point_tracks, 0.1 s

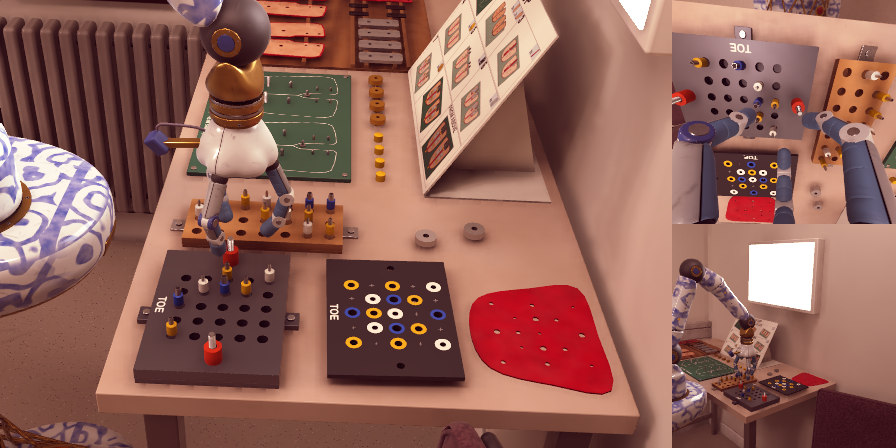R -118 2 1032, -5 81 58, 44 -51 74, 57, tips 0 -44 147, 28 16 147, -29 17 147. Base. Camera 702, 4 -81 -58
0: (236.2, 138.4, 0.962)
1: (220.6, 240.9, 1.004)
2: (253.8, 208.7, 1.061)
3: (0.000, -0.044, 0.147)
4: (0.028, 0.016, 0.147)
5: (-0.029, 0.017, 0.147)
base: (0.000, 0.000, 0.000)

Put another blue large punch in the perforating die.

0: (247.1, 131.9, 0.975)
1: (236.2, 228.9, 1.024)
2: (259.0, 206.3, 1.065)
3: (0.000, -0.031, 0.147)
4: (0.017, 0.010, 0.147)
5: (-0.018, 0.010, 0.147)
